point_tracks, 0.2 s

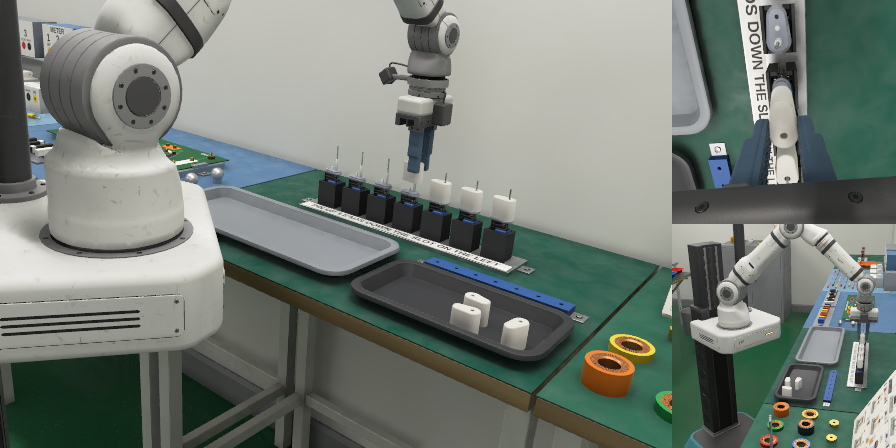R 146 -105 1164, -7 94 33, 61 -22 76, 21. Base. Camera 1212, 7 -94 -33
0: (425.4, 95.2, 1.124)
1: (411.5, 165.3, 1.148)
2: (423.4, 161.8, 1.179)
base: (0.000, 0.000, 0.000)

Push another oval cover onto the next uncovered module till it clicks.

0: (424.4, 103.6, 1.129)
1: (411.6, 172.9, 1.155)
2: (421.7, 169.8, 1.182)
